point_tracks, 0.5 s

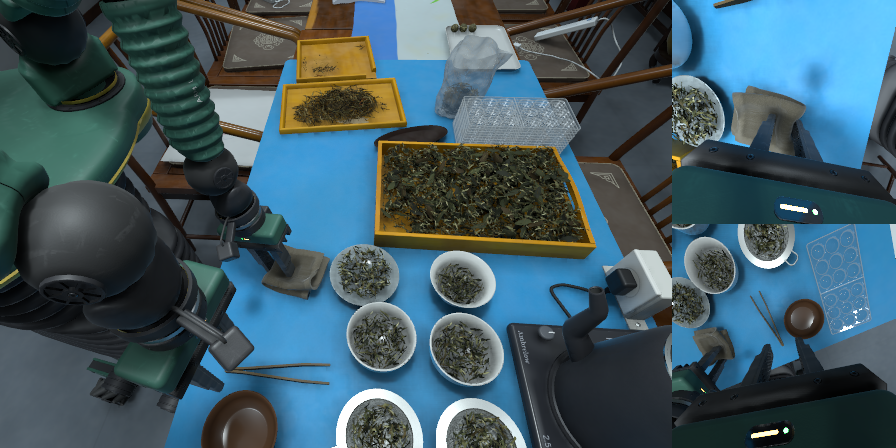R -139 166 418, 4 60 80, -28 78 -57, 40. L -110 86 677, 24 62 75, -93 -7 36, 31. Base. Camera 1358, -4 -60 -80
0: (181.0, 324.0, 0.322)
1: (231.3, 336.2, 0.435)
2: (208.2, 385.7, 0.401)
10: (253.0, 229.8, 0.587)
11: (267.7, 265.3, 0.686)
12: (290.2, 268.2, 0.668)
base: (0.000, 0.000, 0.000)

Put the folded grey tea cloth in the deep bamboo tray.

0: (182.8, 323.0, 0.323)
1: (232.5, 335.6, 0.436)
2: (209.5, 385.0, 0.402)
10: (280.7, 232.6, 0.573)
11: (275.7, 264.1, 0.673)
12: (294.9, 269.6, 0.668)
